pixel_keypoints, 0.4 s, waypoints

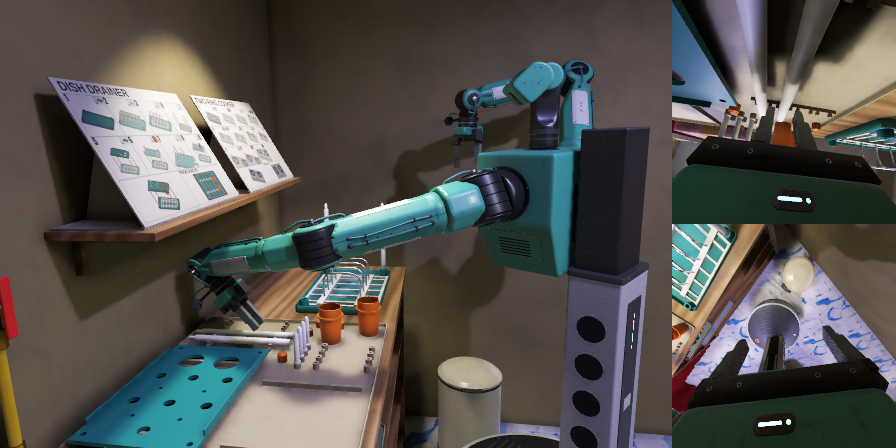R 447 -208 1620, 4 98 19, 75 -16 64, 110. L -211 263 1268, 66 75 2, 19 -19 96, 28. Base. Camera 546, -4 -98 -19

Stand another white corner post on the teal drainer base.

R630354500 L392613506 B500500500
